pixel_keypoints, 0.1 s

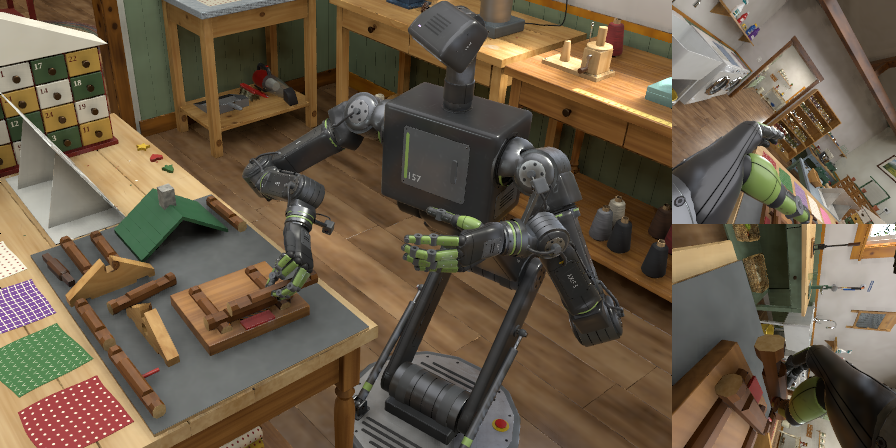R -127 135 1544, -65 76 0, 53 46 -71, 19, tips 15 29 124, 25 64 126, 6 63 125, -10 41 58, -21 41 53. L 148 5 1266, -91 -25 33, 42 -45 79, 96, tips 15 12 123, 21 -106 124, 4 -106 125, -13 -107 122, -28 -104 102. Base. Camera 1049, 0 -84 -54

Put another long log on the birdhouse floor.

R460516513421576509426584516t504525491i497485495m499488495r499501498l500501498 L652530500 B500500500
